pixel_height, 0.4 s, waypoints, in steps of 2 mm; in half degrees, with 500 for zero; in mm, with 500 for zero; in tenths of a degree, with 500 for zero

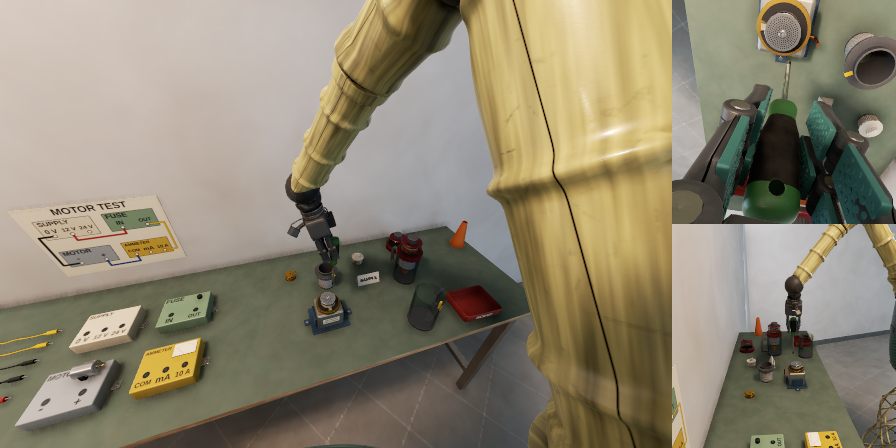R -21 457 532, 27 96 5, -16 -1 99, 31. Base. Camera 1619, 0 55 83, 100 0 0

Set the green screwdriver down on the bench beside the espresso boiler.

R355261562501545537469 B500500500
